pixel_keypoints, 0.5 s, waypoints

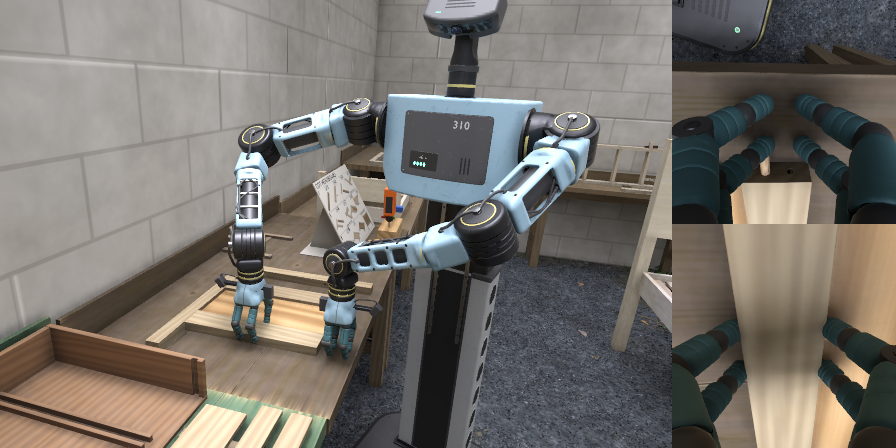R -199 249 1061, -3 93 38, 27 -36 90, 52, tips 18 -35 130, 19 34 130, -19 34 130, -19 -35 131. L 8 285 1006, -4 95 30, -27 28 -92, 14, tips 18 15 131, 19 -15 131, -19 -15 131, -19 15 131. Base. Camera 1376, 4 -95 -31

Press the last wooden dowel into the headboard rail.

R418588501415663506426643494t501543481i500442464m500443465r500559463 L497612505492688502497674508t500500500i500500500m500498500r500500500
